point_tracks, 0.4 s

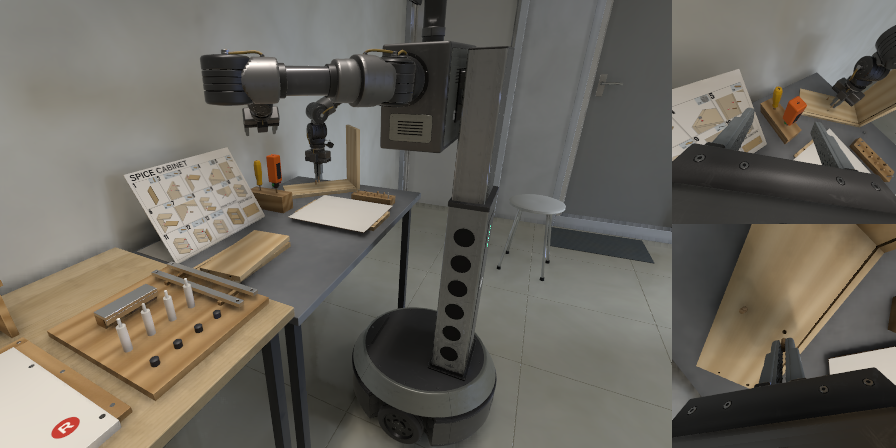R -79 -218 1651, 2 92 40, 88 17 -45, 6. L -259 -321 1233, -21 21 95, 96 -13 24, 80. Base. Camera 1279, -3 -91 -40
0: (316.7, 149.8, 1.603)
1: (315.5, 175.4, 1.657)
2: (320.3, 176.0, 1.645)
10: (260.2, 112.3, 1.118)
11: (274.3, 129.0, 1.245)
12: (245.0, 131.0, 1.221)
base: (0.000, 0.000, 0.000)

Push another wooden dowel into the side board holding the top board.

0: (317.1, 153.3, 1.609)
1: (316.4, 178.8, 1.662)
2: (320.0, 179.3, 1.653)
10: (260.2, 112.2, 1.118)
11: (274.3, 129.0, 1.245)
12: (245.0, 131.0, 1.221)
